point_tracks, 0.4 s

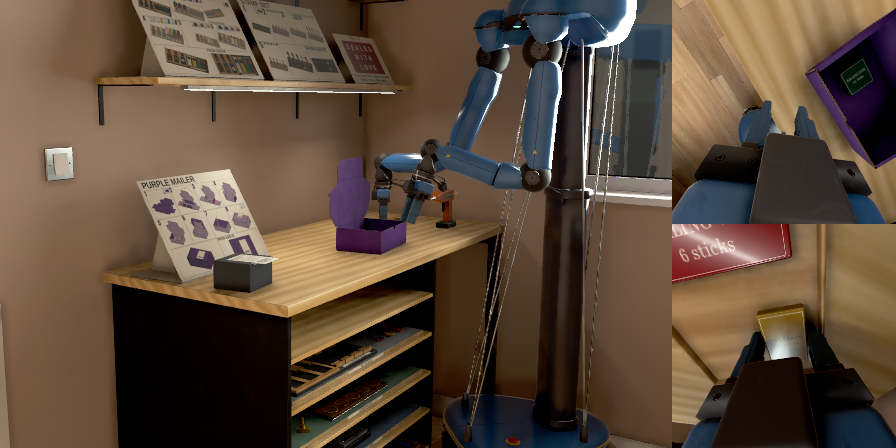R 186 -18 3036, 0 99 16, 3 -16 99, 61. L 226 -17 2404, -33 94 4, -33 -15 93, 36. Base. Camera 493, 1 -99 -16
0: (382.4, 188.1, 3.017)
1: (382.4, 220.0, 2.997)
2: (381.7, 216.8, 3.076)
10: (420.2, 181.2, 2.400)
11: (403.7, 216.3, 2.430)
12: (411.2, 218.9, 2.378)
base: (0.000, 0.000, 0.000)

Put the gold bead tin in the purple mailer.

0: (382.4, 188.0, 3.017)
1: (382.5, 219.8, 3.000)
2: (381.8, 216.9, 3.073)
10: (420.1, 181.3, 2.400)
11: (403.6, 216.4, 2.430)
12: (411.2, 219.0, 2.378)
